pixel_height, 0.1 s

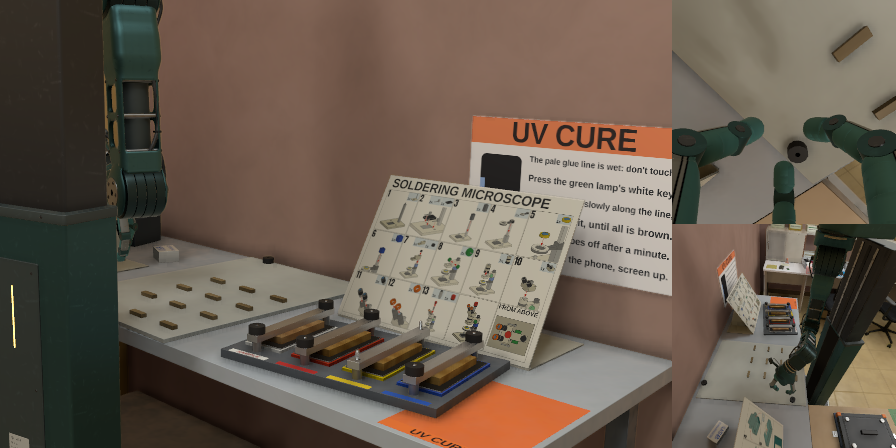R -452 381 1709, 1 100 0, -41 1 -91, 39, tips 0 -28 153, 24 14 153, -24 14 152. Base. Camera 467, 0 18 98, 100 -2 0

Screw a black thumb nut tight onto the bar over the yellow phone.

R095256078500485502501t500500500i500500500m500500501 B500500500
